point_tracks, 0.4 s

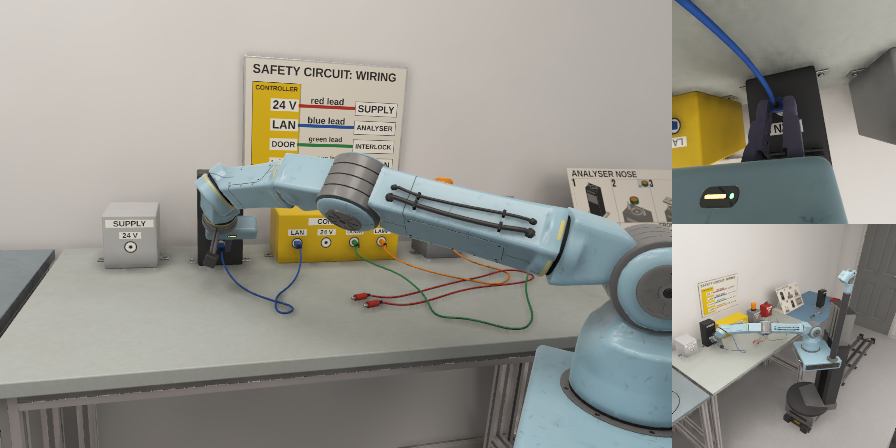R -257 49 1147, -21 59 78, -96 0 -26, 14. Base. Camera 1230, 6 -97 -25
0: (219.3, 211.9, 1.053)
1: (225.2, 245.2, 1.151)
2: (209.4, 245.5, 1.142)
base: (0.000, 0.000, 0.000)

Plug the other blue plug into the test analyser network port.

0: (219.1, 211.3, 1.057)
1: (222.8, 244.7, 1.154)
2: (211.2, 244.8, 1.147)
